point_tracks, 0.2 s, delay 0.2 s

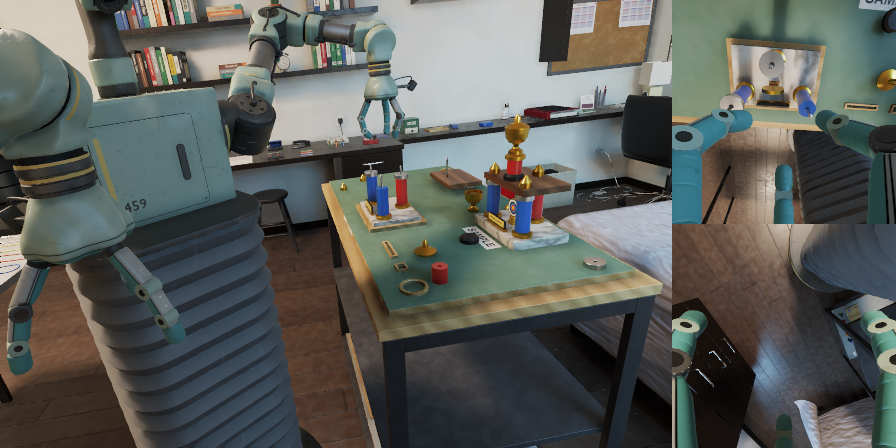R -240 104 426, 10 92 37, 75 -31 58, 142, tips 0 -82 147, 71 41 147, -71 41 147. L 133 -257 1110, 11 92 37, 66 21 -72, 65, tips 0 41 146, 35 -20 146, -35 -21 146. Base. Camera 463, -10 -92 -37
0: (73.4, 216.4, 0.381)
1: (20.6, 358.8, 0.379)
2: (185.3, 289.3, 0.473)
3: (0.000, -0.082, 0.147)
4: (0.071, 0.041, 0.147)
5: (-0.071, 0.041, 0.147)
10: (379.7, 86.1, 1.066)
11: (394.2, 131.8, 1.079)
12: (371.3, 130.5, 1.140)
13: (0.000, 0.041, 0.146)
14: (0.035, -0.020, 0.146)
15: (-0.035, -0.021, 0.146)
base: (0.000, 0.000, 0.000)

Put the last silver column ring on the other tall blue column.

0: (76.0, 216.4, 0.381)
1: (22.9, 358.7, 0.379)
2: (187.2, 289.4, 0.473)
10: (380.7, 86.4, 1.066)
11: (395.1, 132.2, 1.079)
12: (372.1, 130.7, 1.141)
13: (0.000, 0.040, 0.146)
14: (0.036, -0.021, 0.146)
base: (-0.031, 0.064, -0.226)
